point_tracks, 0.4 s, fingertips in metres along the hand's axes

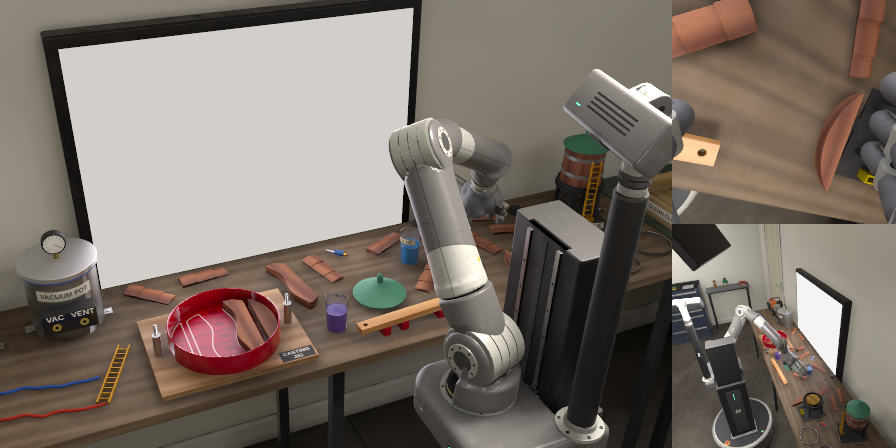R 355 14 2048, 0 60 80, 69 -58 44, 135, tips 0 -80 176, 30 78 178, 0 78 179, -30 78 179. Base. Camera 1226, 1 -86 -51
0: (478.5, 199.4, 1.952)
1: (453.4, 246.0, 2.014)
2: (489.8, 211.1, 2.082)
3 thumb: (0.000, -0.080, 0.176)
4 index: (0.030, 0.078, 0.178)
5 middle: (0.000, 0.078, 0.179)
6 ring: (-0.030, 0.078, 0.179)
base: (0.000, 0.000, 0.000)

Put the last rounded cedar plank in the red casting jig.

0: (503.8, 204.4, 1.937)
1: (474.6, 246.1, 2.015)
2: (522.0, 217.3, 2.056)
3 thumb: (0.000, -0.081, 0.175)
6 ring: (-0.030, 0.078, 0.178)
base: (0.000, 0.000, 0.001)
